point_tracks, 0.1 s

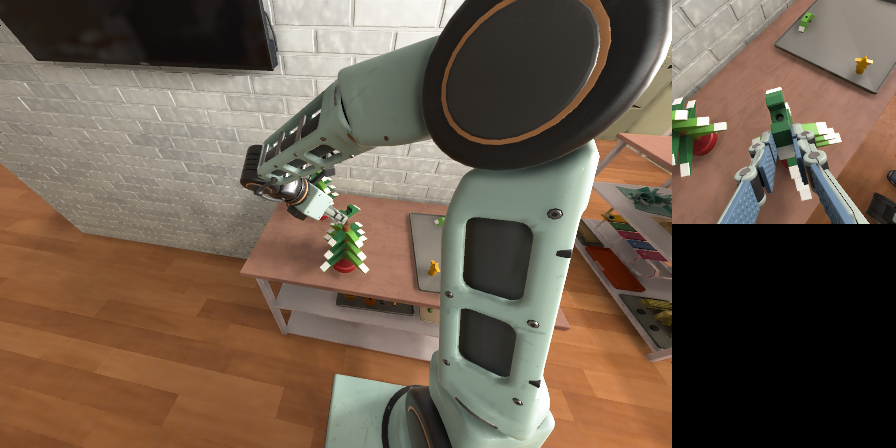R 4 -24 629, 47 25 85, 67 52 -52, 20. Base. Camera 687, 0 -71 -71
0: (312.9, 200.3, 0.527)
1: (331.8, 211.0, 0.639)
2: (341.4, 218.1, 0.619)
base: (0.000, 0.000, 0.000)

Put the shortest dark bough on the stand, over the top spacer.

0: (313.3, 204.9, 0.537)
1: (334.1, 216.3, 0.644)
2: (338.9, 220.0, 0.634)
